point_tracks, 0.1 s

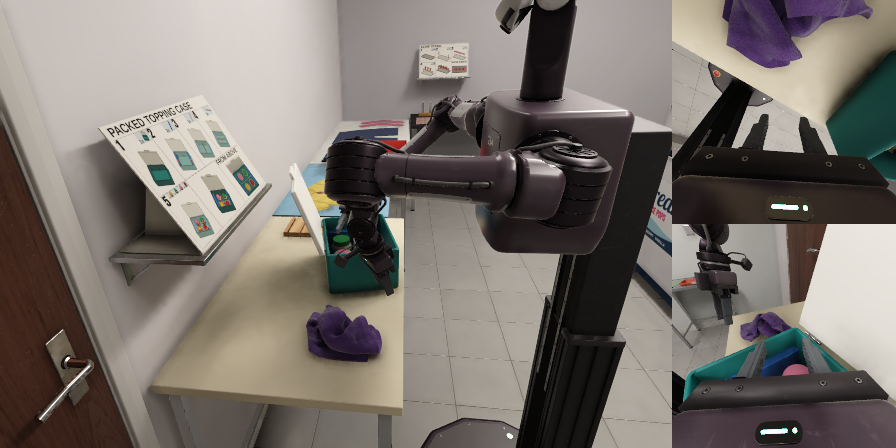R 37 19 1251, -36 67 -65, -92 -12 38, 52. L 127 160 1055, 31 79 53, -38 -41 83, 43. Base. Camera 736, -5 -90 -43
0: (359.3, 204.6, 1.329)
1: (357.7, 230.7, 1.238)
2: (336.4, 227.7, 1.265)
10: (371.4, 249.6, 0.991)
11: (377.6, 277.6, 1.081)
12: (389.1, 290.6, 1.028)
base: (0.000, 0.000, 0.000)

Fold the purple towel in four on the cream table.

0: (360.4, 209.9, 1.315)
1: (358.9, 236.8, 1.223)
2: (337.3, 233.7, 1.251)
10: (369.2, 253.9, 0.997)
11: (374.0, 284.5, 1.081)
12: (380.9, 297.7, 1.029)
